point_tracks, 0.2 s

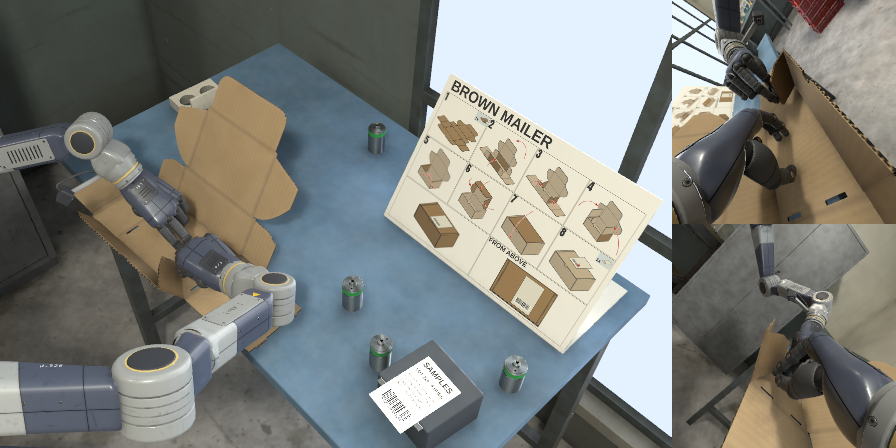R -259 83 1307, -36 17 92, -70 -70 -15, 0, tips 15 41 123, 24 49 125, 6 49 125, -10 41 60, -22 41 55. L -307 21 1385, 22 52 82, -72 -48 50, 46, tips 12 -19 123, 23 -80 125, 6 -80 125, -10 -41 64, -22 -39 58. Base. Camera 1864, 0 -67 -75
0: (201.2, 261.4, 1.197)
1: (192.0, 273.9, 1.308)
2: (183.6, 266.1, 1.305)
3: (0.015, 0.041, 0.123)
4: (0.024, 0.049, 0.125)
5: (0.006, 0.049, 0.125)
6: (-0.010, 0.041, 0.060)
7: (-0.022, 0.041, 0.055)
10: (142.5, 199.0, 1.286)
11: (159.9, 225.8, 1.401)
12: (181.5, 243.2, 1.368)
13: (0.012, -0.019, 0.123)
14: (0.023, -0.080, 0.125)
15: (0.006, -0.080, 0.125)
16: (-0.010, -0.041, 0.064)
17: (-0.022, -0.039, 0.058)
base: (0.000, 0.000, 0.000)

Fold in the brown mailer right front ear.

0: (212.8, 272.9, 1.181)
1: (204.7, 281.0, 1.295)
2: (196.6, 272.9, 1.292)
3: (0.015, 0.043, 0.123)
4: (0.024, 0.048, 0.125)
6: (-0.010, 0.042, 0.060)
10: (144.7, 203.8, 1.300)
11: (160.4, 229.3, 1.416)
12: (183.1, 248.0, 1.381)
13: (0.016, -0.015, 0.124)
14: (0.024, -0.080, 0.125)
